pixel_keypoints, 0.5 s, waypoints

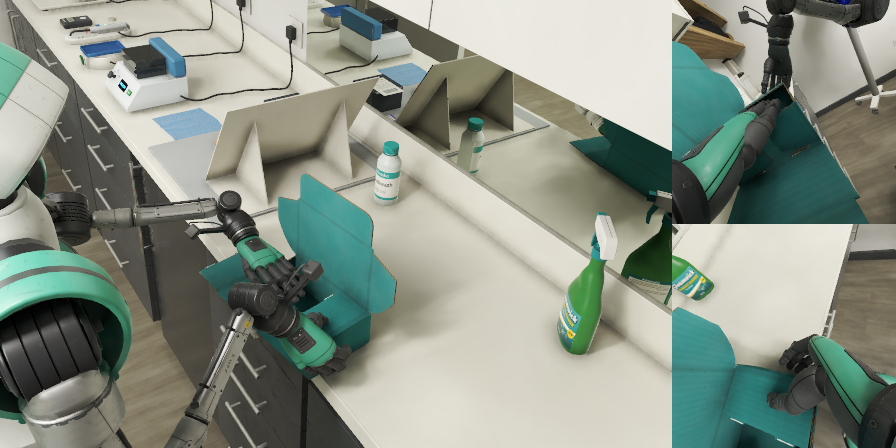R -5 203 1240, 28 6 96, 57 79 -22, 47, tips 17 14 125, 21 76 125, 4 76 125, -13 77 122, -28 79 110. L -146 162 1409, 18 97 17, -58 -4 81, 27, tips 48 -106 74, 27 -143 97, 4 -153 102, -18 -145 97, -40 -124 84. Base. Camera 956, 5 -82 -58

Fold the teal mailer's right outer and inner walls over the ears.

R467660521484657517502688511t499511499i500495500m500497500r500494500l500493500 L416542506421622507433628504t503504505i500500500r500500500l500501500 B500500500
